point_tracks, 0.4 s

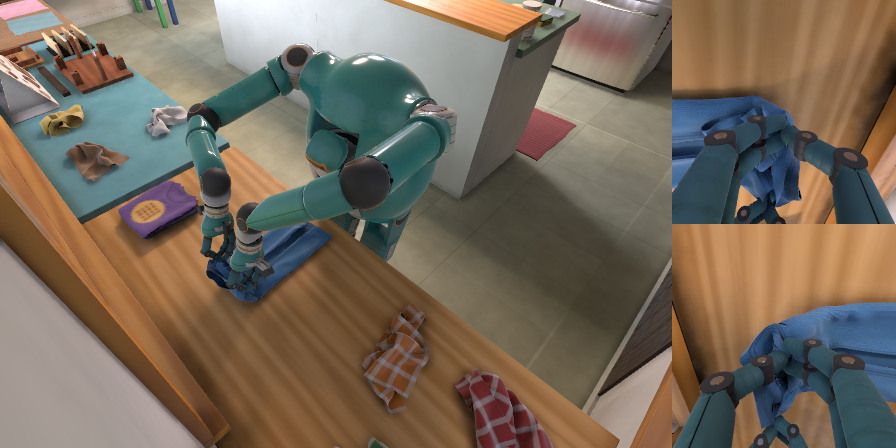R -320 90 1100, -12 82 57, 63 -37 68, 0, tips 0 -5 142, 12 7 145, -12 7 144. L -240 161 1039, -23 74 63, -63 38 -68, 0, tips 0 6 142, 12 -6 145, -12 -6 145. Base. Camera 1761, 0 -67 -74
0: (216.5, 219.9, 1.032)
1: (215.4, 257.3, 1.093)
2: (221.4, 254.2, 1.107)
3: (0.000, -0.005, 0.142)
4: (0.012, 0.007, 0.145)
5: (-0.012, 0.007, 0.144)
10: (246.8, 253.0, 0.963)
11: (239.3, 286.9, 1.032)
12: (245.4, 283.1, 1.045)
13: (0.000, 0.006, 0.142)
14: (0.012, -0.006, 0.145)
15: (-0.012, -0.006, 0.145)
base: (0.000, 0.000, 0.000)

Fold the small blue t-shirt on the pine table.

0: (216.6, 219.8, 1.032)
1: (215.4, 257.1, 1.093)
2: (221.5, 254.0, 1.107)
3: (0.000, 0.015, 0.129)
4: (0.012, -0.012, 0.136)
5: (-0.012, -0.011, 0.135)
10: (246.9, 252.9, 0.963)
11: (239.4, 286.8, 1.032)
12: (245.5, 283.1, 1.045)
13: (0.000, -0.015, 0.130)
14: (0.012, 0.012, 0.135)
15: (-0.012, 0.013, 0.135)
base: (-0.048, -0.004, 0.000)
